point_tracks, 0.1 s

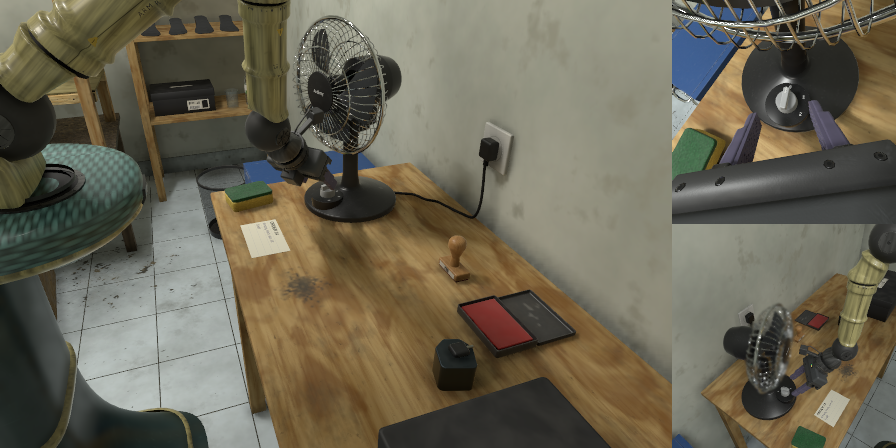R -38 -92 1015, 34 31 89, 87 25 -42, 58. Camera 533, 0 -86 -52
0: (292.6, 154.2, 0.908)
1: (300.9, 175.1, 1.031)
2: (332.8, 183.1, 0.999)

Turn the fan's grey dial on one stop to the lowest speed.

0: (296.5, 157.3, 0.922)
1: (304.2, 177.6, 1.045)
2: (335.8, 185.6, 1.012)
